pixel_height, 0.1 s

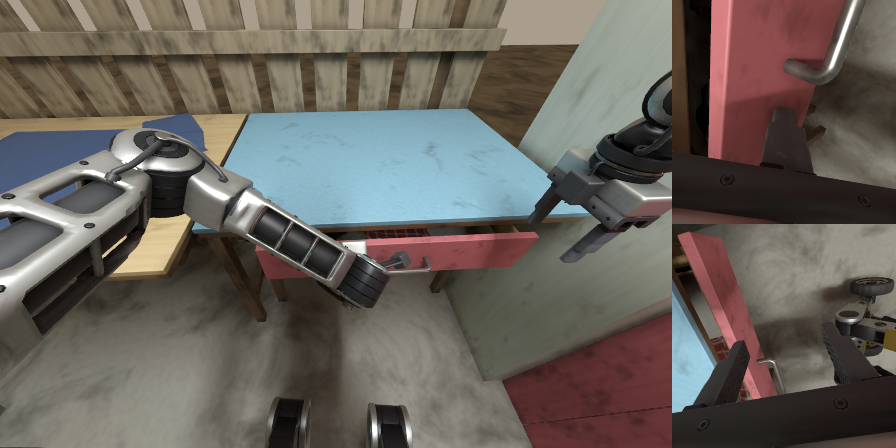R 348 278 245, 0 100 0, 5 0 -100, 70. L 30 448 303, -4 77 64, 4 64 -76, 0. Base. Head 3 46. Camera 502, 0 72 70, 100 0 0

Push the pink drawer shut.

R552234224 L347251060504500500500
